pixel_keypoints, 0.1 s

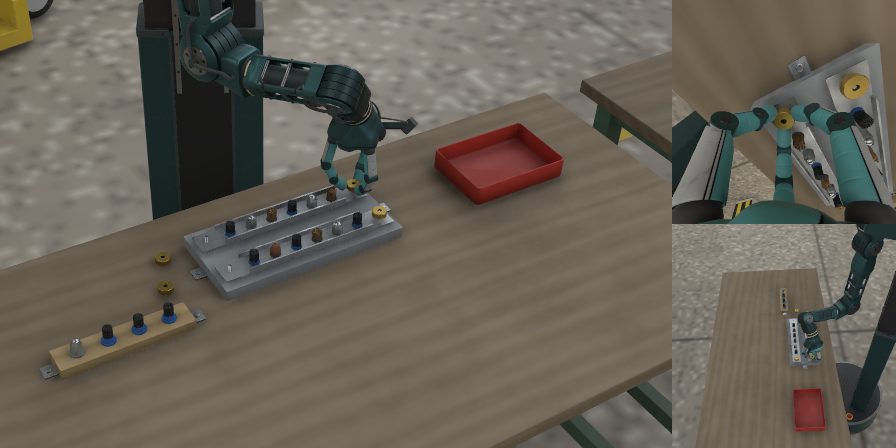R 31 -74 1984, -3 78 63, -45 55 -71, 20, tips 0 -18 152, 15 9 152, -16 9 152. Base. Camera 1229, 4 -78 -63

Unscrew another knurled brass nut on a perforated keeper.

R520352500524429500509445500t500498500i501501500m499501500 B500500500
